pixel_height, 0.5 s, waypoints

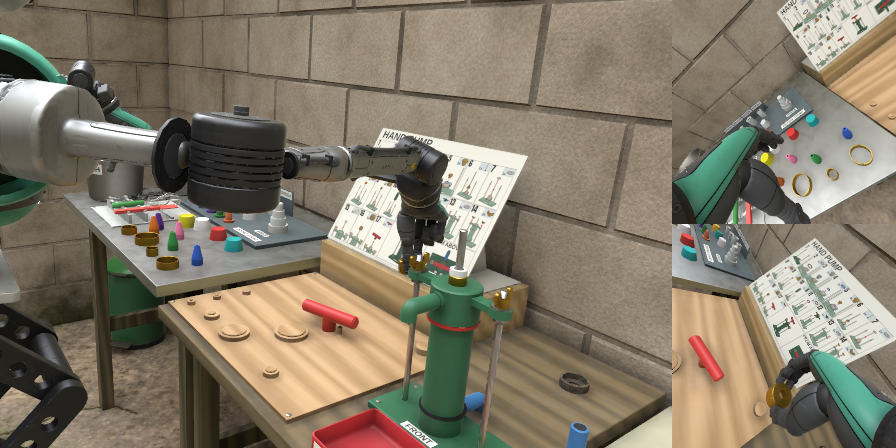R 146 322 924, 3 100 2, 26 -3 96, 27, tips 15 25 124, 24 68 126, 6 67 125, -10 40 57, -21 40 52. L -440 259 1294, 0 100 0, -81 0 -59, 96, tips 15 12 123, 21 -106 124, 4 -106 125, -12 -107 122, -28 -104 102. Camera 501, 2 27 96, 100 -6 0

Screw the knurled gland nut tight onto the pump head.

R426216276500498501485t502517496i499490498m500493498r500503498l500501499 L136165242500500500500
